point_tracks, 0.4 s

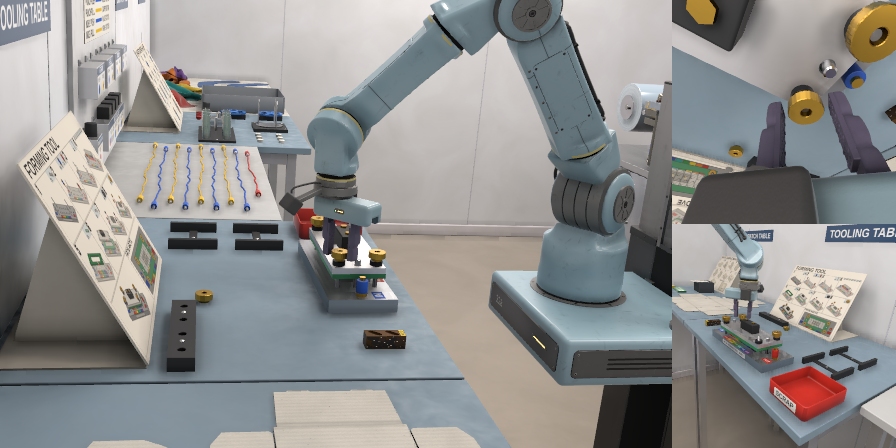R -7 38 1294, -7 96 28, 82 21 -53, 35. Base. Camera 480, 7 -96 -27
0: (335.3, 173.8, 1.261)
1: (316.6, 242.4, 1.309)
2: (344.5, 250.2, 1.279)
base: (0.000, 0.000, 0.000)

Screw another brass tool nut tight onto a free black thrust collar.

0: (333.5, 175.6, 1.248)
1: (312.0, 249.5, 1.272)
2: (345.0, 248.4, 1.289)
